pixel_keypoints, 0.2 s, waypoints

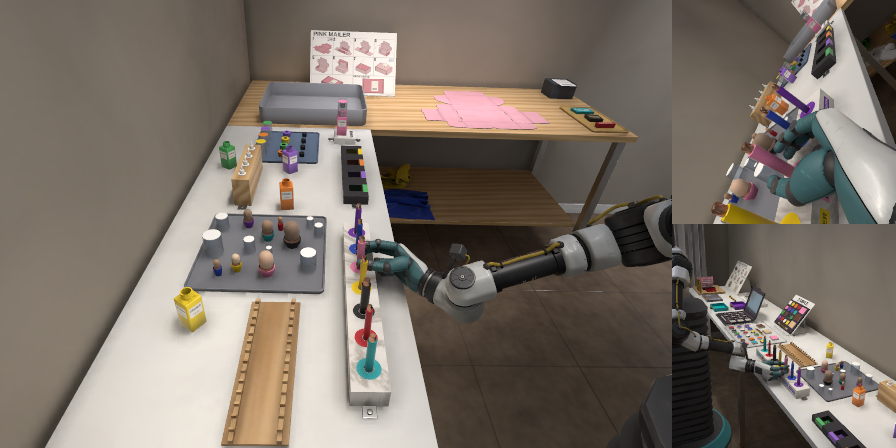R 59 70 867, -100 -5 3, 5 -52 85, 27, tips 14 26 125, 24 68 126, 6 68 126, -10 40 66, -21 40 57. Base. Camera 620, 3 -82 -57

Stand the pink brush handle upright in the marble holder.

R584550498528554501528537494t500500500i500500500m500500500r500501504l500500501 B500500500
